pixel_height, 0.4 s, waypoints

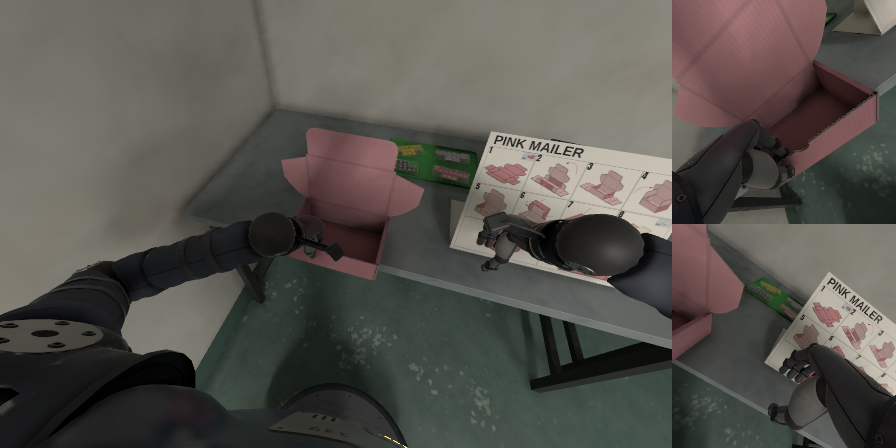R 306 443 283, -10 99 3, 28 0 96, 46, tips 14 16 124, 21 77 125, 3 78 125, -12 78 122, -27 80 109. L -53 523 340, 0 100 1, -33 1 -94, 1, tips 15 -37 125, 21 -53 126, 4 -53 126, -13 -52 122, -28 -54 110. Base. Head 16 51. Camera 585, 0 78 63, 100 0 0

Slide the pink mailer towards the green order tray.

R485252142500500500499t500500500i500500500m500499500r500500500l500501500 L312240063500499500499t504465482i498519491m501508495r501507498l500505500 B500500500 E500500
